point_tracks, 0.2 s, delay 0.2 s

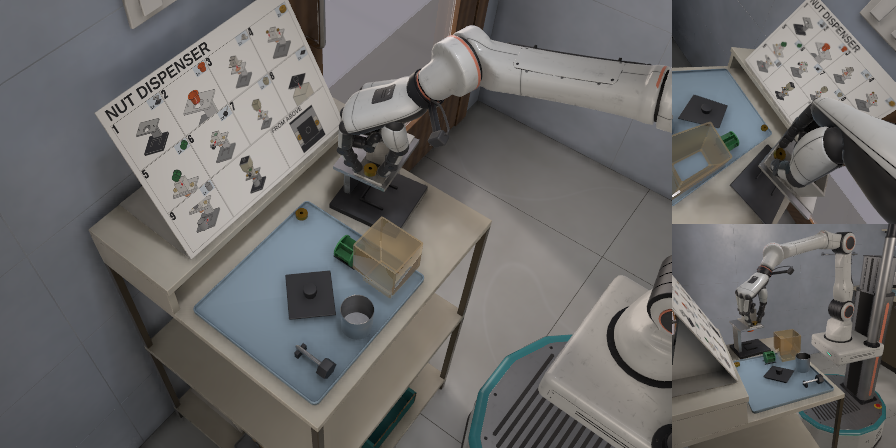R 62 -104 1287, 2 57 82, -97 -19 16, 12, tips 22 43 176, 22 91 178, 9 62 105, -14 57 94, -30 56 84. Camera 1138, 0 -59 -81
0: (371.0, 118.6, 1.188)
1: (378.2, 166.4, 1.284)
2: (360.7, 163.2, 1.289)
3: (0.022, 0.043, 0.176)
4: (0.022, 0.091, 0.178)
5: (0.009, 0.062, 0.105)
6: (-0.014, 0.057, 0.094)
7: (-0.030, 0.056, 0.084)

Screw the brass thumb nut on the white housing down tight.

0: (371.1, 118.6, 1.188)
1: (374.9, 165.8, 1.285)
2: (364.0, 163.8, 1.288)
3: (0.022, 0.049, 0.176)
4: (0.022, 0.084, 0.177)
5: (0.009, 0.062, 0.104)
6: (-0.014, 0.057, 0.092)
